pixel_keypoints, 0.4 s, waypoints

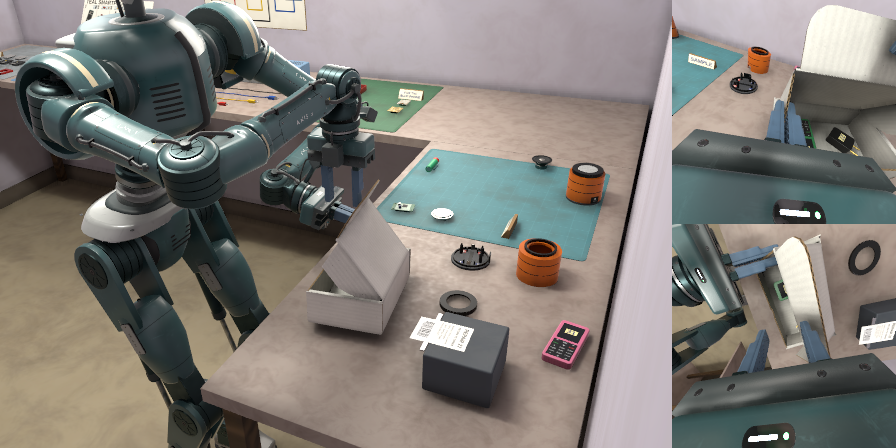R 13 -50 1139, 4 87 48, 90 17 -39, 45. L 58 -4 1258, 90 35 -25, -39 44 -81, 3. Base. Camera 738, -5 -87 -49

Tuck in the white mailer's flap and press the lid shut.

R506367500491455502526463501 L474466501525500502528495498 B500500500
